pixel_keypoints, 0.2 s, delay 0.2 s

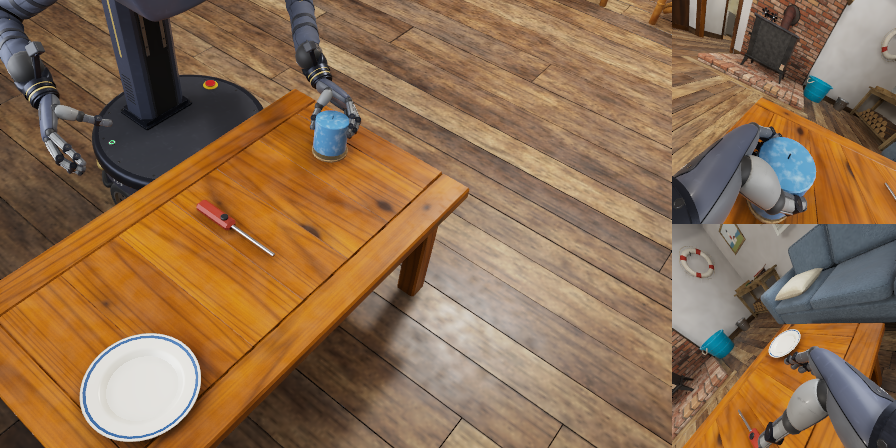R -496 -166 1302, 88 42 20, -25 79 -55, 96, tips 15 -12 123, 21 106 124, 4 106 125, -13 107 122, -28 104 102. L -11 -243 1613, -21 95 -22, -98 -19 11, 77, tips 17 0 125, 21 -91 125, 4 -94 125, -13 -91 121, -28 -91 109. Camera 1124, 5 -66 -75

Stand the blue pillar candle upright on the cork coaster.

R202338500 L505295503479354503510363504t499494500i500503501m500501500r500501500l500500500
